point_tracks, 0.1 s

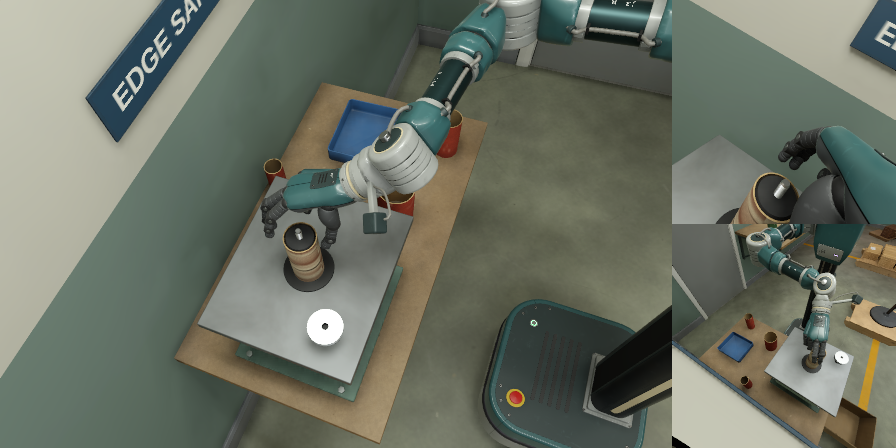R -58 16 842, -22 61 76, -96 -27 -6, 72, tips 15 3 124, 24 90 125, 6 90 125, -10 40 66, -22 39 59. Base. Camera 1758, -8 -49 -87
0: (312.8, 181.8, 0.751)
1: (326.4, 241.5, 0.845)
2: (269.2, 225.4, 0.839)
3: (0.015, 0.003, 0.124)
4: (0.024, 0.090, 0.125)
5: (0.006, 0.090, 0.125)
6: (-0.010, 0.040, 0.066)
7: (-0.022, 0.039, 0.059)
base: (0.000, 0.000, 0.000)

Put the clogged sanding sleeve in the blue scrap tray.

0: (314.8, 190.5, 0.768)
1: (327.9, 247.9, 0.862)
2: (271.8, 232.3, 0.856)
3: (0.015, 0.002, 0.124)
5: (0.006, 0.091, 0.125)
7: (-0.021, 0.039, 0.059)
